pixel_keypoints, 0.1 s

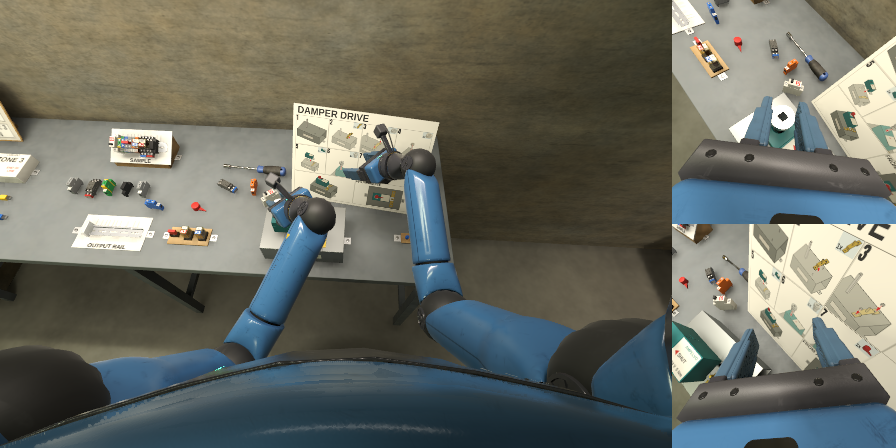R 62 -164 865, -53 -16 83, 72 -61 34, 71. L -150 -58 799, -50 -19 84, 75 -58 32, 31. Base. Camera 881, 0 -49 -87

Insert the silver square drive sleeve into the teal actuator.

R549412500 L461481521445467512439473525 B500500500
